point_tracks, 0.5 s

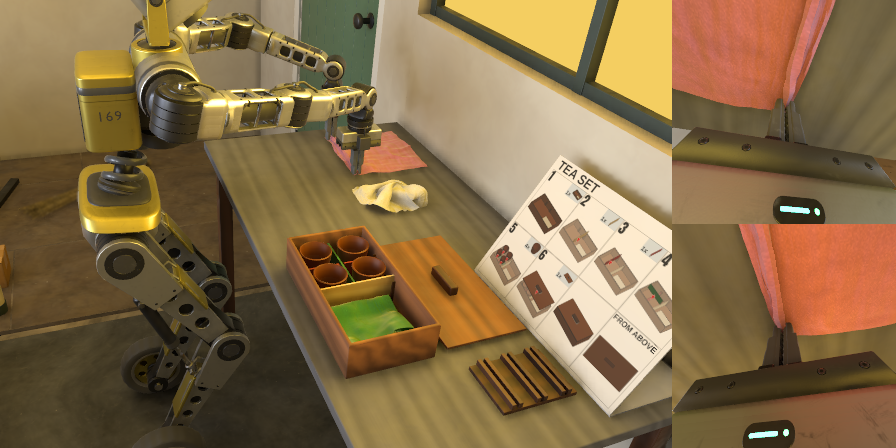R 55 -150 1718, -6 84 53, 94 -14 32, 2. L -17 -266 1893, -6 84 53, -94 13 -33, 2. Base. Camera 803, 7 -84 -53
0: (358.5, 127.4, 1.654)
1: (351.3, 168.6, 1.715)
2: (358.8, 167.7, 1.722)
10: (331.6, 96.4, 1.829)
11: (325.8, 134.7, 1.889)
12: (332.6, 134.1, 1.897)
base: (0.000, 0.000, 0.000)

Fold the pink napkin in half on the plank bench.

0: (354.8, 126.5, 1.647)
1: (347.6, 167.8, 1.707)
2: (354.4, 167.1, 1.713)
10: (327.1, 95.0, 1.818)
11: (321.5, 133.5, 1.879)
12: (327.8, 132.9, 1.886)
